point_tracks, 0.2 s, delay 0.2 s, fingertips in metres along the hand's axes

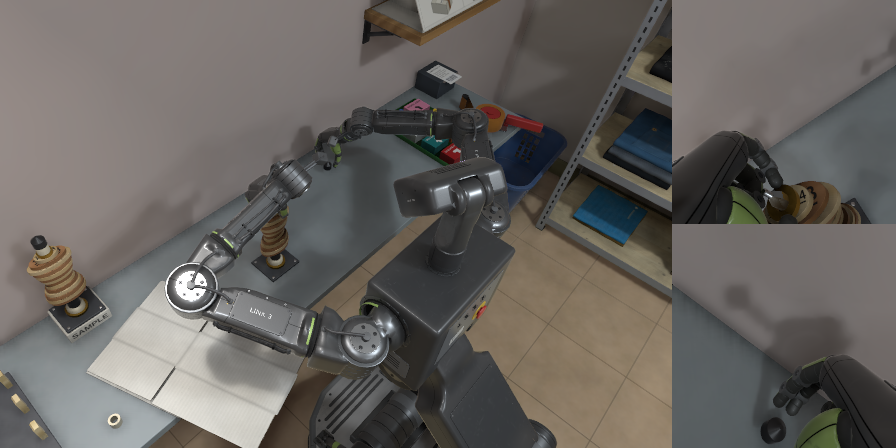R -24 -205 1616, -6 67 74, -73 -53 42, 41, tips 15 19 124, 23 75 126, 6 75 125, -10 40 67, -21 39 59. L -154 -36 1242, 1 61 79, 73 54 -43, 15, tips 16 -26 107, 17 -67 107, 6 -45 63, -10 -43 56, -22 -42 51. Base. Camera 1123, 6 -67 -74
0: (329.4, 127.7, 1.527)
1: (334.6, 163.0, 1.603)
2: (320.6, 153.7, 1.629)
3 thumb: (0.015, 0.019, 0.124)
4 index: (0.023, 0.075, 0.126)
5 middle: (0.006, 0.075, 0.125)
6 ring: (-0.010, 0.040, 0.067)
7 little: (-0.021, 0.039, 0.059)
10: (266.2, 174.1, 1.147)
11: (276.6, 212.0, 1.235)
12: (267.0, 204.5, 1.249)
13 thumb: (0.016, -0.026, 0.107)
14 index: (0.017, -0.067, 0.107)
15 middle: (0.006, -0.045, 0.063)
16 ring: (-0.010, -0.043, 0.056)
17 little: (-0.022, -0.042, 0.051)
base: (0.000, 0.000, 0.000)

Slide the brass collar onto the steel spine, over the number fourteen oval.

0: (329.4, 127.7, 1.527)
1: (334.7, 163.0, 1.603)
2: (320.6, 153.7, 1.629)
5 middle: (0.006, 0.074, 0.125)
7 little: (-0.021, 0.040, 0.059)
10: (260.6, 174.7, 1.133)
11: (272.8, 214.0, 1.218)
12: (260.6, 204.4, 1.237)
13 thumb: (0.015, -0.019, 0.107)
14 index: (0.016, -0.074, 0.107)
15 middle: (0.006, -0.044, 0.067)
16 ring: (-0.010, -0.042, 0.058)
17 little: (-0.022, -0.041, 0.053)
